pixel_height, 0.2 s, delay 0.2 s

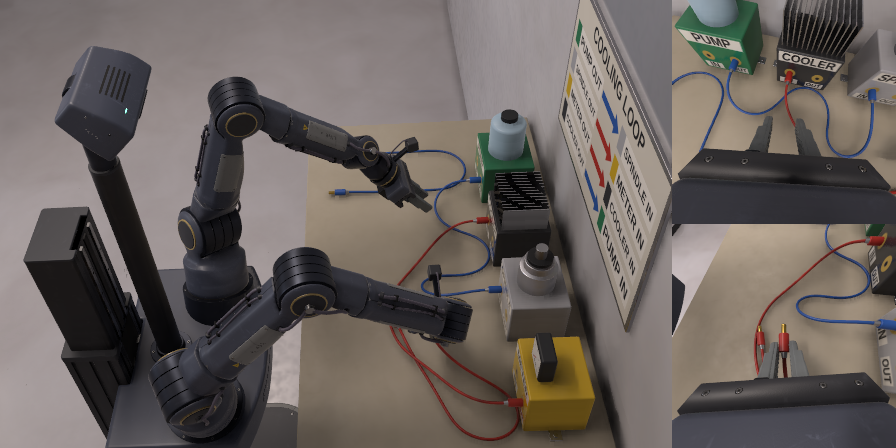R 103 1309 996, -15 74 65, 97 0 23, 14. L 122 1250 1270, 64 76 9, 14 0 -99, 32. Base. Camera 1386, -5 72 69, 100 6 0

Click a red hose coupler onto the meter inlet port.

R431319080500536500486 L423200136 B500500500
